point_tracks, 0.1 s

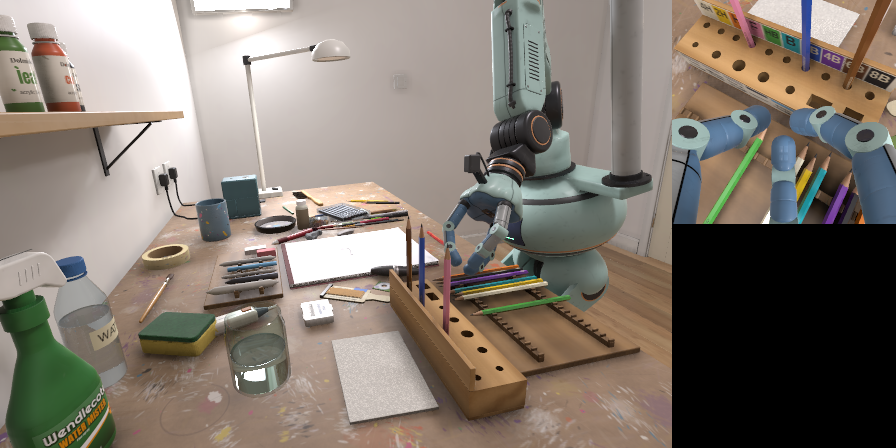R 196 55 561, -48 82 -32, -27 21 94, 15, tips 0 -19 147, 12 7 147, -12 6 147. Base. Camera 328, -7 -95 -30
0: (493.4, 196.4, 0.600)
1: (473.2, 258.6, 0.545)
2: (459.3, 261.4, 0.578)
3: (0.000, -0.019, 0.147)
4: (0.012, 0.007, 0.147)
5: (-0.012, 0.006, 0.147)
base: (0.000, 0.000, 0.000)

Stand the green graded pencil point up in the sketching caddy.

0: (487.9, 191.9, 0.590)
1: (484.9, 263.9, 0.540)
2: (471.5, 266.8, 0.574)
4: (0.012, 0.006, 0.147)
